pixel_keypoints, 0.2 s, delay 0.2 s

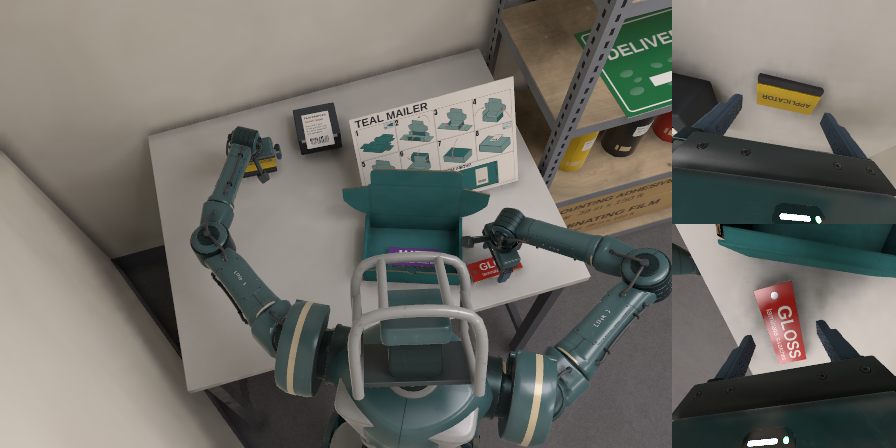R 396 94 1578, 7 44 90, -27 -85 44, 86. L -218 -179 1756, 2 12 99, -98 21 -1, 110. Base. Camera 2324, -8 -45 -89

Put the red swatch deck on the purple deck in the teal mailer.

R664525500 L416386500399409500445394500 B500500500
